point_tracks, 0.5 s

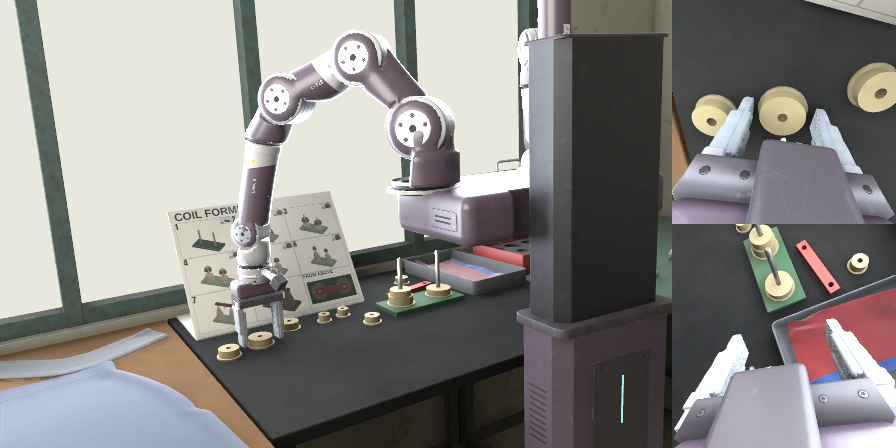R 374 21 1468, -59 80 -7, -30 -13 94, 93. L -156 232 1233, 7 98 18, 87 -15 47, 68. Base. Camera 460, -7 -98 -18
0: (513.7, 192.9, 1.477)
1: (498.8, 235.1, 1.415)
2: (474.2, 228.4, 1.521)
10: (254.7, 279.0, 1.211)
11: (279.2, 329.7, 1.254)
12: (239.9, 339.6, 1.213)
base: (0.000, 0.000, 0.000)

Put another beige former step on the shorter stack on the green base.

0: (513.6, 192.9, 1.477)
1: (498.7, 235.1, 1.415)
2: (474.1, 228.4, 1.521)
10: (254.5, 279.2, 1.213)
11: (267.5, 332.7, 1.243)
12: (251.8, 336.7, 1.227)
